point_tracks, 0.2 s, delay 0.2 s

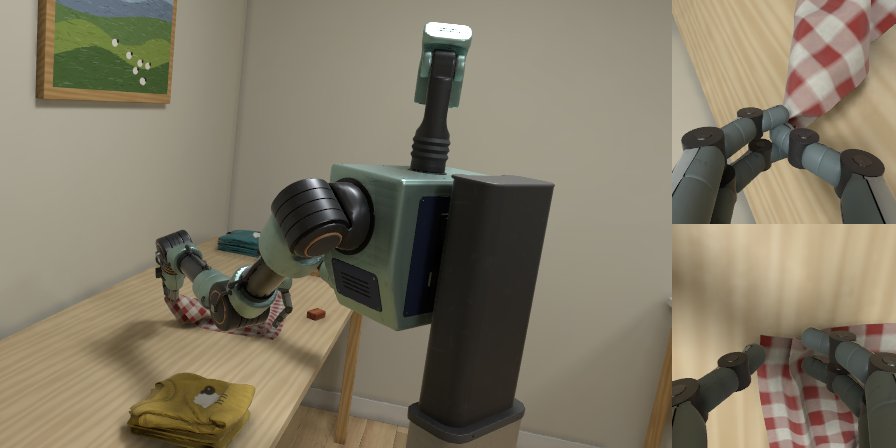R -181 255 1668, -19 98 10, -98 -20 7, 26, tips 0 -22 145, 12 21 146, -12 21 146. L -431 174 1646, -25 51 82, 29 85 -44, 0, tips 0 -1 141, 12 -5 146, -12 3 142. Base. Camera 646, 12 -97 -19
0: (274.9, 275.4, 1.656)
1: (275.2, 321.1, 1.666)
2: (258.4, 317.5, 1.670)
3: (0.000, -0.022, 0.145)
4: (0.012, 0.021, 0.146)
5: (-0.012, 0.021, 0.146)
10: (172.1, 269.1, 1.547)
11: (170.9, 293.1, 1.641)
12: (169.6, 286.2, 1.650)
13: (0.000, -0.001, 0.141)
14: (0.012, -0.005, 0.146)
15: (-0.012, 0.003, 0.142)
base: (0.000, 0.000, 0.000)

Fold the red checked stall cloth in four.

0: (270.4, 274.9, 1.665)
1: (276.2, 319.4, 1.687)
2: (254.8, 316.1, 1.690)
3: (0.000, -0.029, 0.145)
4: (0.012, 0.027, 0.146)
5: (-0.012, 0.027, 0.146)
10: (172.2, 269.1, 1.547)
11: (170.9, 293.1, 1.641)
12: (169.6, 286.2, 1.650)
13: (0.000, -0.016, 0.131)
14: (0.012, 0.012, 0.136)
15: (-0.012, 0.013, 0.137)
